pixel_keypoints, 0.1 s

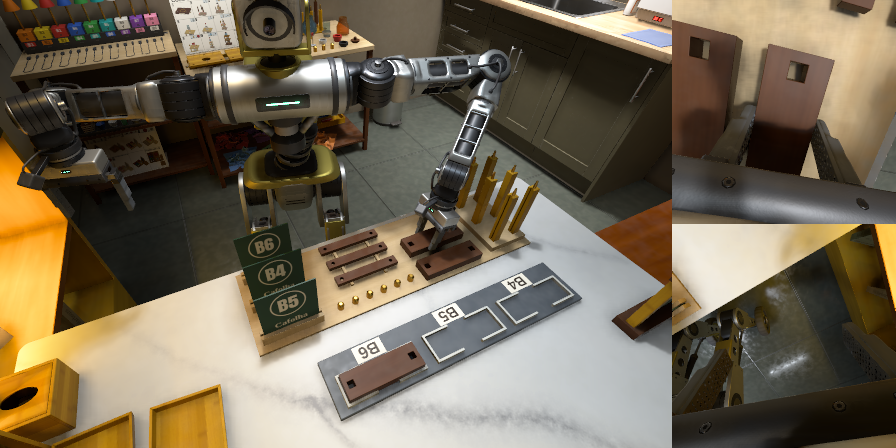R -488 -35 720, 1 70 71, -99 12 -10, 110. L 252 40 978, -15 75 65, -41 -64 65, 54. Base. Camera 1512, -1 -71 -71

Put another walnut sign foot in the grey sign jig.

R232400500 L605464477584504476597527482 B500500500
